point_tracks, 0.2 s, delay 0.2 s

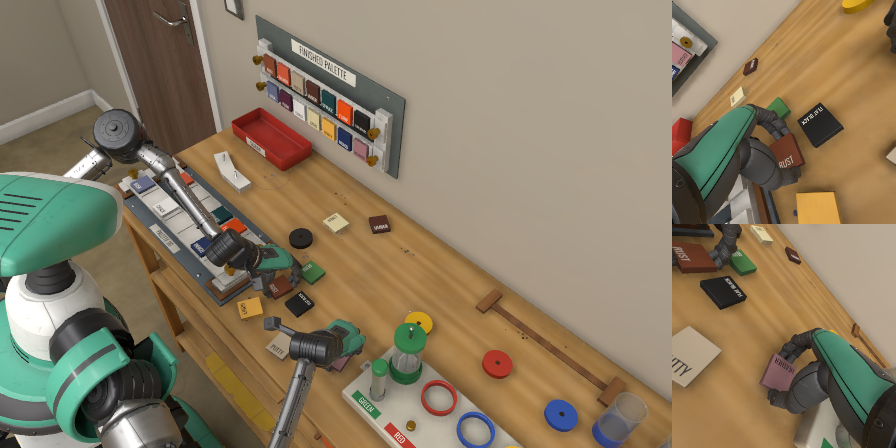R 1 275 1146, 1 68 73, 51 -63 58, 46, tips 15 17 124, 23 78 126, 6 78 125, -10 42 56, -22 41 51. L -127 145 1267, 0 68 73, -82 42 -39, 46, tips 15 -15 124, 24 -76 125, 7 -77 125, -10 -41 57, -22 -41 51. Base. Camera 1042, -1 -68 -73
0: (335.2, 322.8, 1.059)
1: (327.3, 366.5, 1.127)
2: (343.3, 342.2, 1.166)
3: (0.015, 0.017, 0.124)
4: (0.023, 0.078, 0.126)
5: (0.006, 0.078, 0.125)
6: (-0.010, 0.042, 0.056)
7: (-0.022, 0.041, 0.051)
10: (276.0, 252.3, 1.180)
11: (267.8, 292.4, 1.254)
12: (292.2, 279.1, 1.280)
13: (0.015, -0.015, 0.124)
14: (0.024, -0.076, 0.125)
15: (0.007, -0.077, 0.125)
16: (-0.010, -0.041, 0.057)
17: (-0.022, -0.041, 0.051)
base: (0.000, 0.000, 0.000)

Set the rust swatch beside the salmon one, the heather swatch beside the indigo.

0: (326.8, 299.9, 1.025)
1: (323.1, 344.2, 1.097)
2: (332.2, 324.0, 1.129)
3: (0.016, 0.039, 0.119)
4: (0.022, 0.066, 0.124)
5: (0.006, 0.067, 0.122)
6: (-0.011, 0.043, 0.055)
7: (-0.021, 0.041, 0.052)
10: (266.3, 226.8, 1.149)
11: (261.5, 268.0, 1.226)
12: (280.8, 257.7, 1.247)
13: (0.017, -0.038, 0.120)
14: (0.023, -0.065, 0.124)
15: (0.006, -0.067, 0.123)
16: (-0.010, -0.043, 0.056)
17: (-0.022, -0.042, 0.050)
